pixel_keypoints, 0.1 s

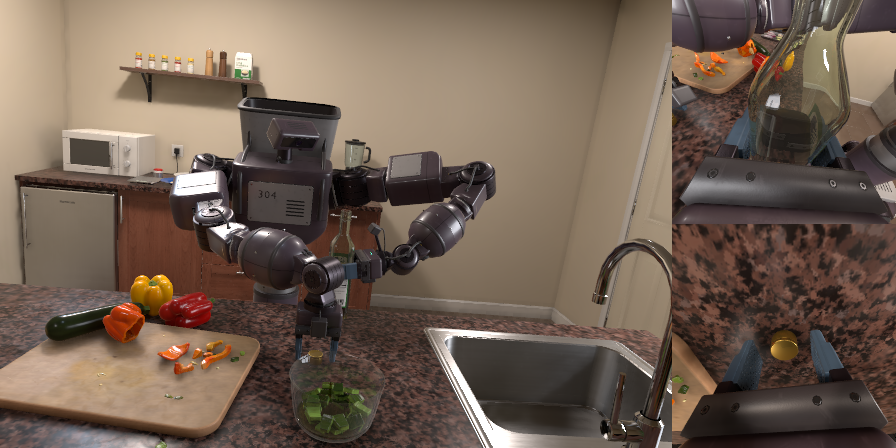R -44 274 987, -10 97 22, 99 9 6, 61. L 8 112 1202, -99 10 -13, -15 -25 96, 62. Camera 514, 10 -97 -22

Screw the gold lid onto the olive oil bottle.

R484616502460691502497695502 L547555500500556496505570504
